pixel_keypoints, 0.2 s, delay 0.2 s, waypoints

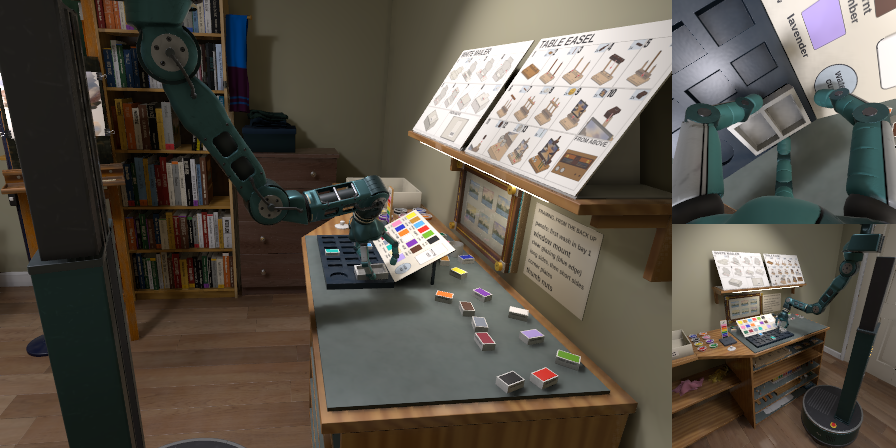R 112 116 1171, 28 88 38, 61 14 -78, 66, tips 0 -36 152, 40 23 152, -36 21 153. Base. Camera 1361, 3 -95 -32

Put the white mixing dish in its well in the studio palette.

R528504502530558495548566504t500508499i500500500m512493497
